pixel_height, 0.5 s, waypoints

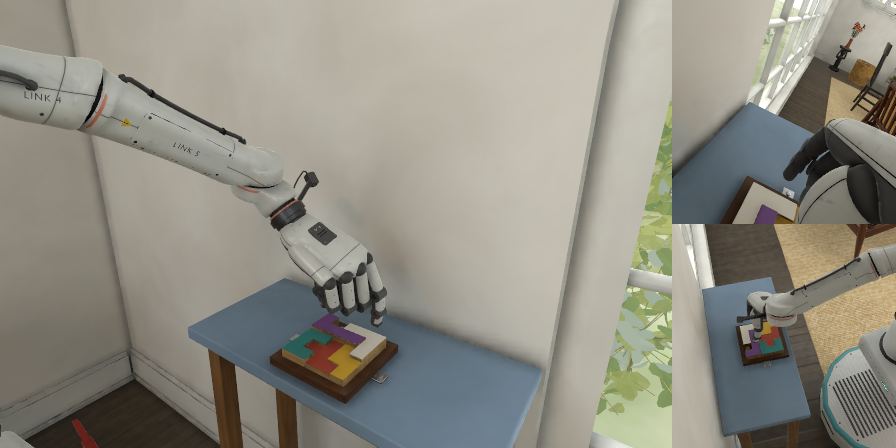R 21 384 669, 14 98 17, 80 -1 -61, 60, tips 21 10 177, 21 122 178, 9 62 106, -14 57 94, -31 56 84. Camera 485, 0 32 95, 100 1 0

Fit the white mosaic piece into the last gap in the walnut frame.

R332294139500500500501t500500500i500500500m500500500r500500500l501500500
